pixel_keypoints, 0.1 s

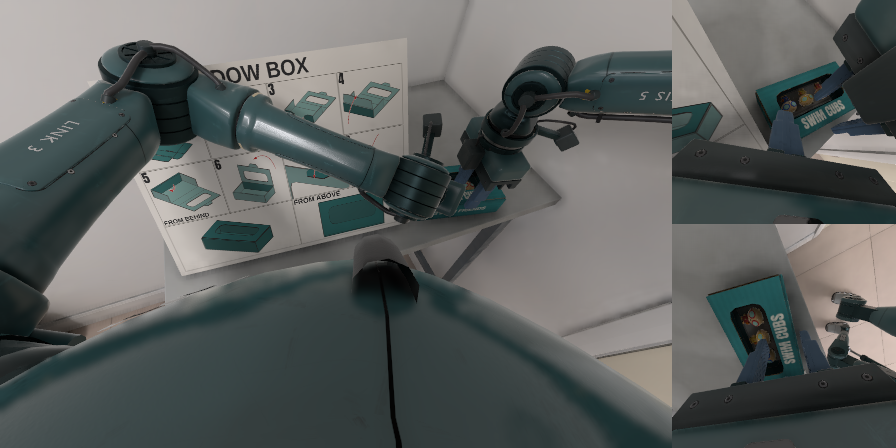R 238 -61 514, 0 51 86, 12 85 -50, 44. L 164 -66 515, 35 -12 93, 87 40 -28, 0. Base. Head 7 57. Camera 1260, 0 -54 -84

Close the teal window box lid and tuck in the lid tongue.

R666352467624411478638456472 L587430420601440433582429443 B500500500
